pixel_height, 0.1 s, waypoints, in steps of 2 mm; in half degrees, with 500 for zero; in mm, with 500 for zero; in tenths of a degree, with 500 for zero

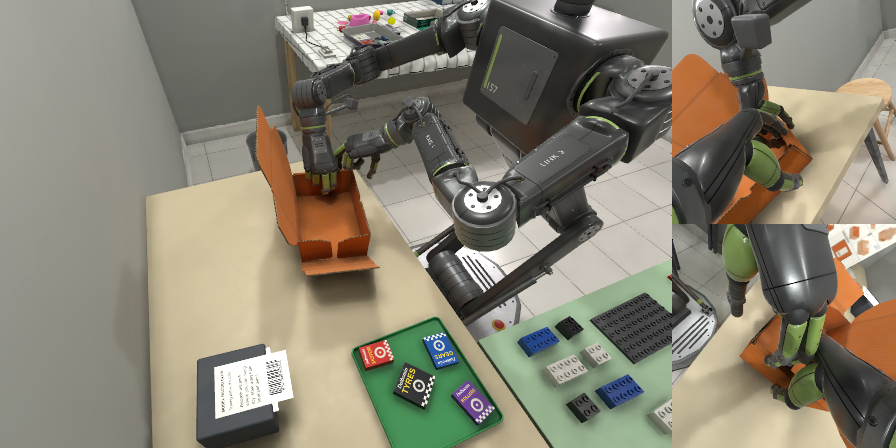R -26 590 707, -4 99 15, 27 15 -95, 27, tips 16 25 124, 23 66 125, 6 67 125, -10 40 65, -22 39 56. L 49 552 711, -19 98 4, 97 19 -13, 66, tips 15 -4 125, 22 -83 125, 5 -87 125, -10 -40 66, -22 -39 60. Base. Camera 1415, 0 73 69, 100 -1 0

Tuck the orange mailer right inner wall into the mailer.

R324180415499500499499t500500500i500501501m500501500r500501508l501500502 L354175424498498495486t500500500i497520498m502496500r500500500l500500499 B500500501
